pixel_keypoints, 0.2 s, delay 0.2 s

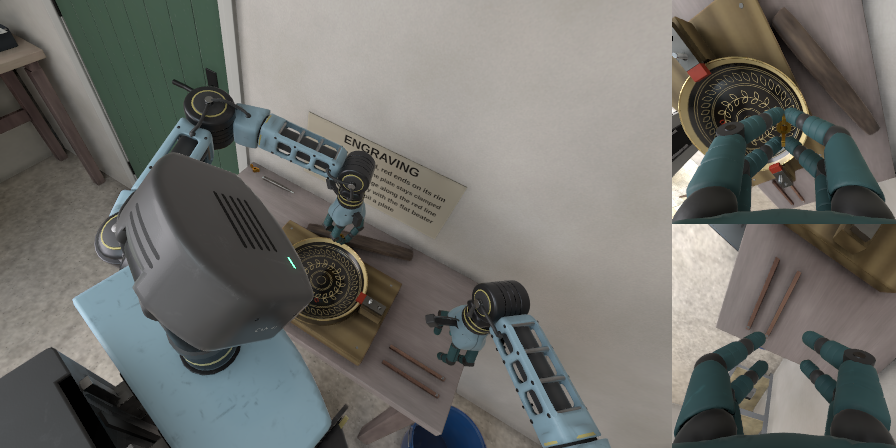R 246 262 748, -14 60 79, 4 -79 61, 37, tips 18 -27 131, 19 27 131, -19 26 131, -19 -26 131. L 14 26 874, -13 60 79, 85 -34 40, 0, tips 19 7 130, 19 -7 131, -19 -8 130, -19 7 131. Base. Camera 855, 13 -60 -79

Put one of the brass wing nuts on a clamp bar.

R635646500612694503608659497t500500500i500500500m500500500r500500500 L537531417531576419520569432t500485493i500524486m500524486r500477485
